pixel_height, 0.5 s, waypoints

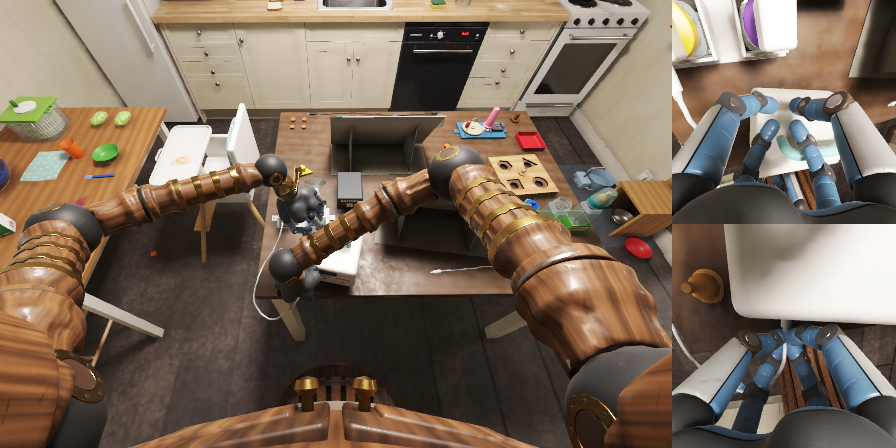R -105 897 332, 3 98 18, 59 12 -80, 0, tips 0 -7 179, 12 3 176, 2 11 180, -9 2 181. L -74 806 521, 31 95 6, 70 -27 66, 25, tips 0 23 179, 23 0 178, 0 -22 179, -23 0 179. Base. Head 0 57. Camera 939, 0 84 54, 100 0 0

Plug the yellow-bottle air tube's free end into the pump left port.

R302287042502501500500t500525482i471498479m498461470r539498470 L312223125500500500527i500500500m506472509r501499501 B500501500 E499500
